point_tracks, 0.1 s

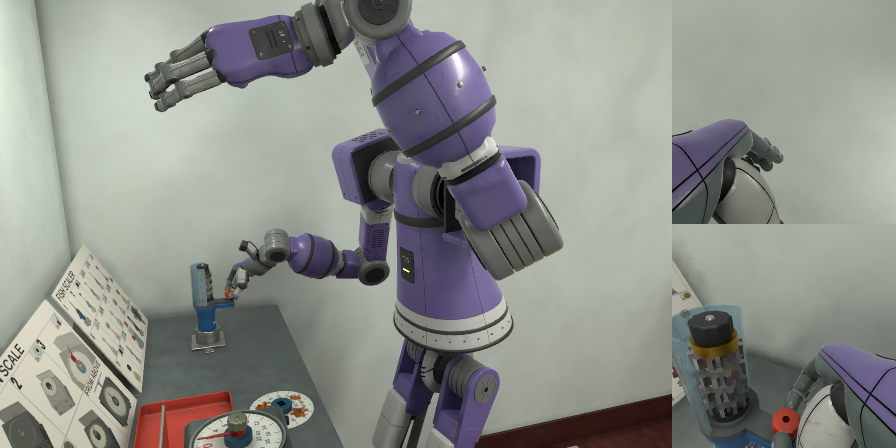R -300 202 1377, -46 89 -1, -42 -21 88, 12, tips 17 28 107, 18 64 108, 7 45 63, -11 43 56. L -159 -170 587, -66 24 71, 68 -21 70, 96, tips 15 12 123, 21 -106 124, 4 -106 125, -13 -107 122. Base. Camera 648, -1 -97 -24
0: (247.2, 257.3, 1.379)
1: (228.7, 297.4, 1.363)
2: (226.1, 293.6, 1.391)
3: (0.017, 0.028, 0.107)
4: (0.018, 0.064, 0.108)
5: (0.007, 0.045, 0.063)
6: (-0.011, 0.043, 0.056)
10: (256.3, 26.8, 0.501)
11: (241.1, 79.7, 0.627)
12: (155.7, 80.3, 0.546)
13: (0.015, 0.012, 0.123)
14: (0.021, -0.106, 0.124)
15: (0.004, -0.106, 0.125)
16: (-0.013, -0.107, 0.122)
base: (0.000, 0.000, 0.000)

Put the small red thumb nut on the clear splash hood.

0: (247.3, 258.9, 1.380)
1: (228.3, 298.3, 1.370)
2: (226.7, 295.9, 1.387)
3: (0.016, 0.033, 0.105)
4: (0.019, 0.057, 0.105)
6: (-0.011, 0.043, 0.055)
